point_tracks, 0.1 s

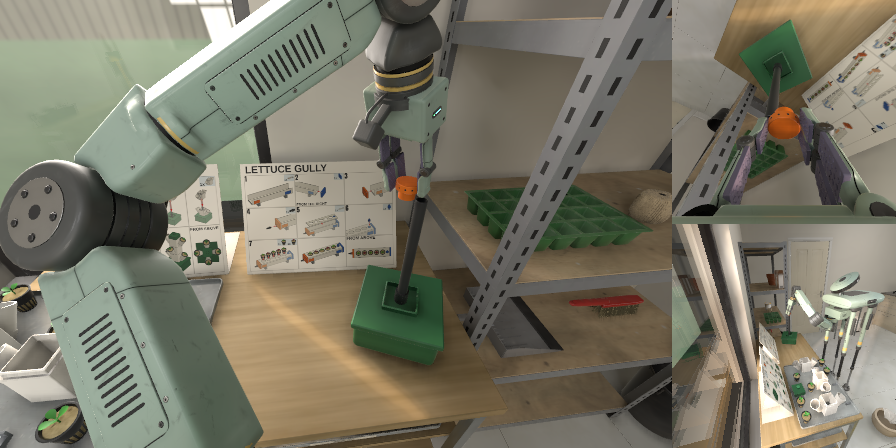R 112 -69 421, 24 62 75, -72 -41 57, 38. Base. Head -18 36. Camera 1363, 0 -81 -59
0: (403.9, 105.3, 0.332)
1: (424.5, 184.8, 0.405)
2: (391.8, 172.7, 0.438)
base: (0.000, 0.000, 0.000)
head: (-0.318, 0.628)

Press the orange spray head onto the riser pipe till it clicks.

0: (424.3, 100.1, 0.325)
1: (439.1, 181.3, 0.400)
2: (410.2, 170.8, 0.429)
